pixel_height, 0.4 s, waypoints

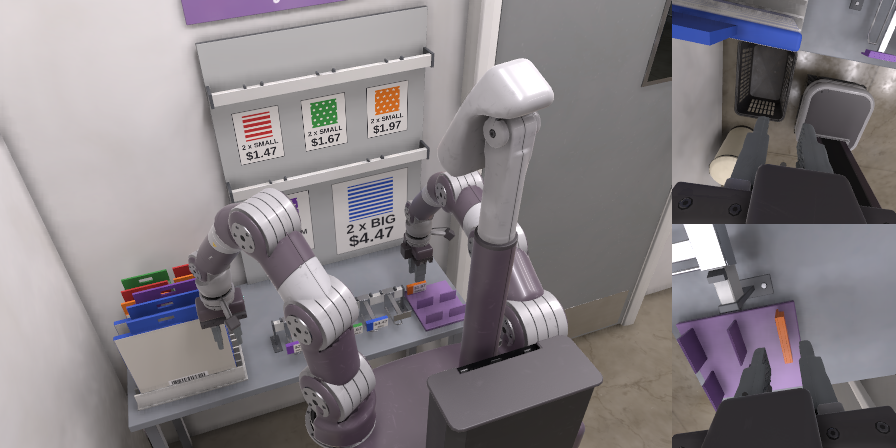R 168 1093 1174, 0 100 0, -30 0 95, 30. L -288 919 803, 0 100 0, 95 0 30, 30. Base. Camera 1184, -4 61 79, 100 6 0

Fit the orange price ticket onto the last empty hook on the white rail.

R415282049500500500500 L228338265 B500500500
